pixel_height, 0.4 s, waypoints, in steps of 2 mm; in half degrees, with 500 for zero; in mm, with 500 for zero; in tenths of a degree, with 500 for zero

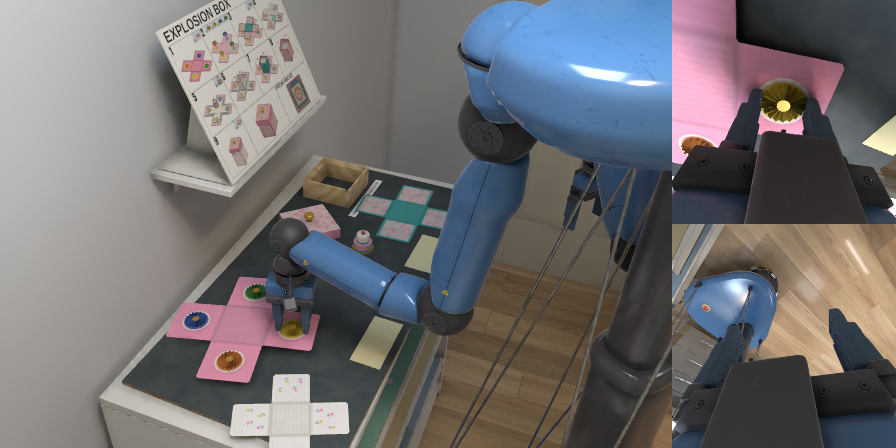R 608 915 1330, 0 100 0, 84 0 54, 94. L -81 975 1017, 0 100 0, 99 0 -15, 47. Base. Camera 1881, 1 58 82, 100 -1 0

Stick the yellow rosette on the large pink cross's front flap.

R583216483 L292325451500500500497
